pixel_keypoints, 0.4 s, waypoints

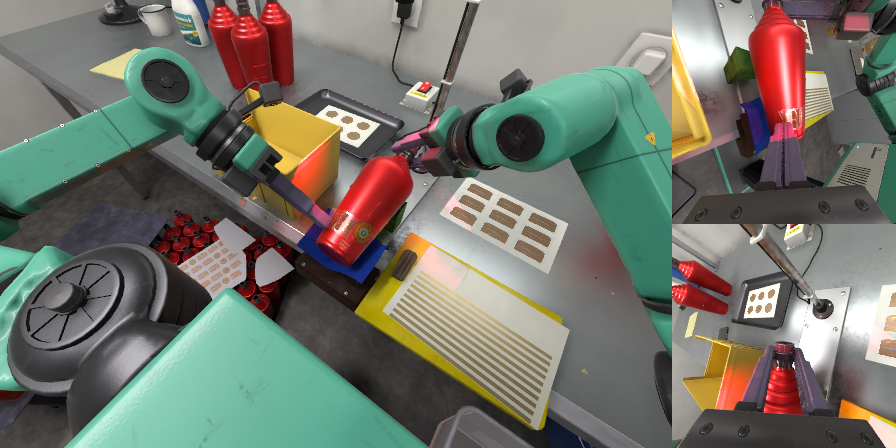R 117 -115 451, -28 -13 95, 70 65 30, 28. L -22 -8 386, 70 58 42, 47 7 -88, 1. Camera 413, 0 -59 -81

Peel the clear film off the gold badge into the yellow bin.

R639376414560357416598427456 L412413608483488533480490524
